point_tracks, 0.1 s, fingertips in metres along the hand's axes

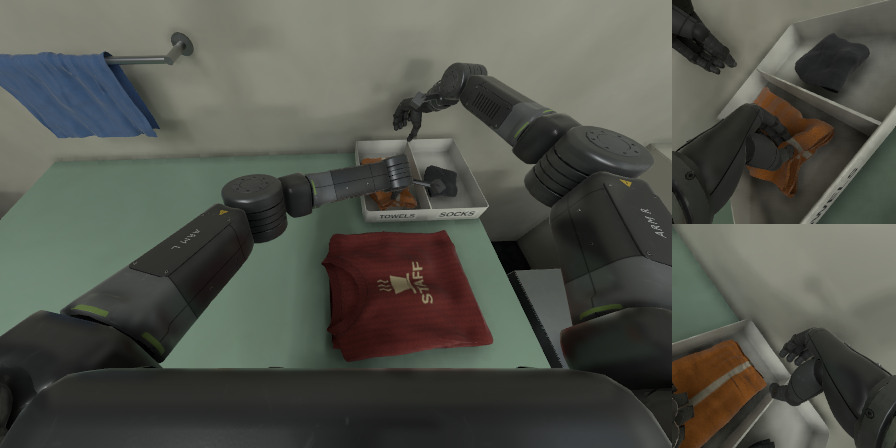R 214 -291 706, -2 50 86, -47 -77 44, 45, tips 15 17 124, 21 77 126, 4 77 125, -13 78 122, -28 80 109. L 184 -95 716, 2 50 86, -32 82 -47, 5, tips 18 -39 123, 21 -60 125, 4 -59 125, -13 -58 121, -27 -59 109. Base. Head 0 54. Camera 574, 0 -55 -84
0: (415.7, 92.4, 0.603)
1: (409.3, 137.0, 0.692)
2: (396.9, 124.8, 0.721)
3 thumb: (0.015, 0.017, 0.124)
4 index: (0.021, 0.077, 0.126)
5 middle: (0.004, 0.077, 0.125)
6 ring: (-0.013, 0.078, 0.122)
7 little: (-0.028, 0.080, 0.109)
10: (401.4, 166.2, 0.612)
11: (391.7, 196.3, 0.710)
12: (393.3, 190.4, 0.722)
13 thumb: (0.018, -0.039, 0.123)
14 index: (0.021, -0.060, 0.125)
15 middle: (0.004, -0.059, 0.125)
16 ring: (-0.013, -0.058, 0.121)
17 little: (-0.027, -0.059, 0.109)
base: (0.000, 0.000, 0.000)
head: (0.000, 0.951)

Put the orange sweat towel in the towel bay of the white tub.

0: (415.8, 92.4, 0.603)
1: (409.4, 137.0, 0.692)
2: (397.0, 124.7, 0.721)
4 index: (0.021, 0.078, 0.126)
10: (401.0, 168.4, 0.614)
11: (390.9, 199.7, 0.708)
12: (393.2, 190.7, 0.726)
13 thumb: (0.014, -0.028, 0.125)
14 index: (0.021, -0.062, 0.125)
15 middle: (0.004, -0.062, 0.125)
16 ring: (-0.013, -0.062, 0.122)
17 little: (-0.027, -0.064, 0.109)
head: (-0.001, 0.950)
